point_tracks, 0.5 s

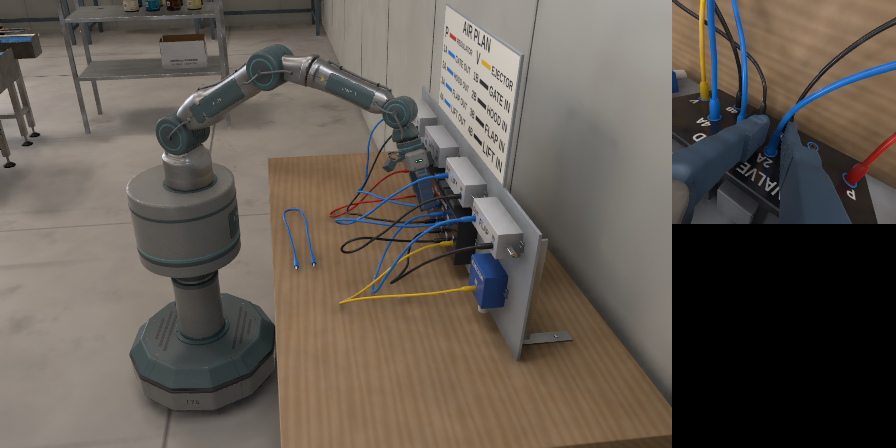R 232 -47 1579, 29 94 19, -11 -17 98, 20. Base. Camera 1663, -1 -87 -50
0: (412.8, 160.1, 1.556)
1: (427.1, 205.8, 1.559)
2: (423.1, 203.6, 1.598)
base: (0.000, 0.000, 0.000)

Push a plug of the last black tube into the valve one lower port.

0: (378.4, 131.0, 1.524)
1: (393.8, 177.9, 1.520)
2: (389.3, 175.9, 1.575)
base: (0.000, 0.000, -0.001)
